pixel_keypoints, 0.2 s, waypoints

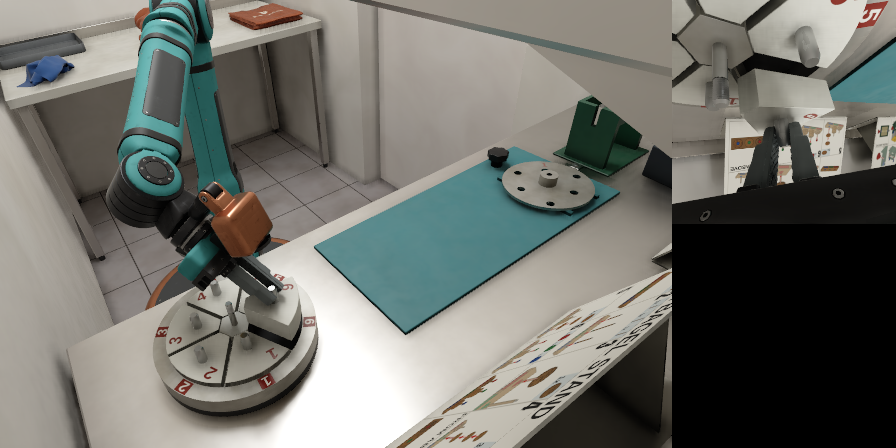R -95 97 657, 75 64 15, 37 -59 72, 13. Camera 583, -7 -79 -61

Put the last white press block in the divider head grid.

R370525505431610512438596498
